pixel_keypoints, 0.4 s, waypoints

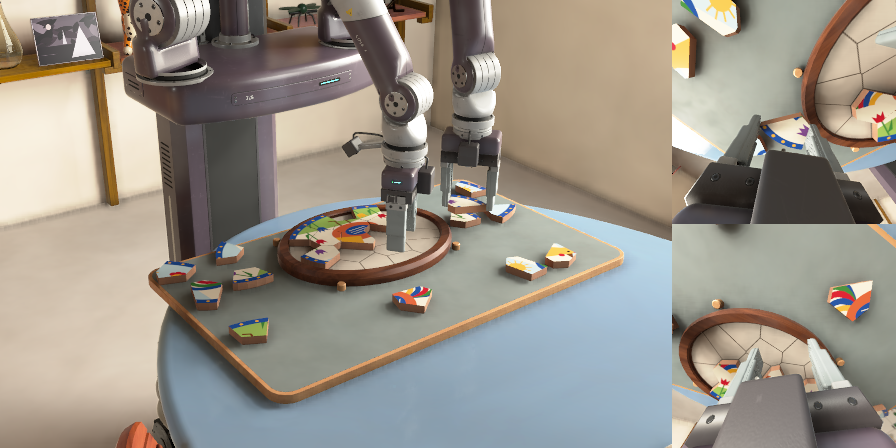R 104 14 1400, 0 90 44, -28 42 -86, 65. L 227 -42 1518, 1 90 43, -96 -11 25, 65. Base. Camera 688, 0 -90 -43

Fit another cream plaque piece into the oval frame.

R577457437581547441569587437 L591368502569459508607473496 B500500500
